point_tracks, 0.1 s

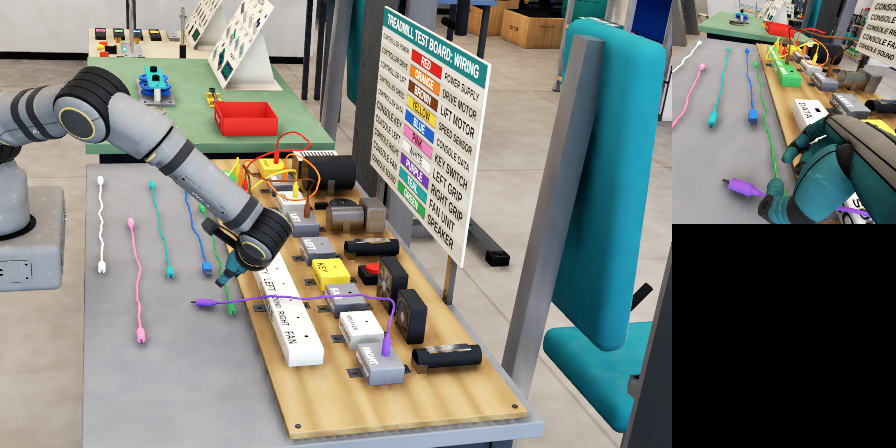R -191 95 1510, -58 66 47, 32 -34 88, 11, tips 14 23 90, 15 56 92, 6 37 62. Base. Camera 1542, 7 -92 -38
0: (261.6, 232.2, 1.454)
1: (219.8, 281.8, 1.497)
2: (227.6, 274.7, 1.524)
3: (0.014, 0.023, 0.090)
4: (0.015, 0.056, 0.092)
5: (0.006, 0.037, 0.062)
base: (0.000, 0.000, 0.000)

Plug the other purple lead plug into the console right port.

0: (261.1, 237.1, 1.460)
1: (218.8, 285.8, 1.502)
2: (226.6, 278.6, 1.530)
4: (0.014, 0.056, 0.092)
5: (0.006, 0.036, 0.061)
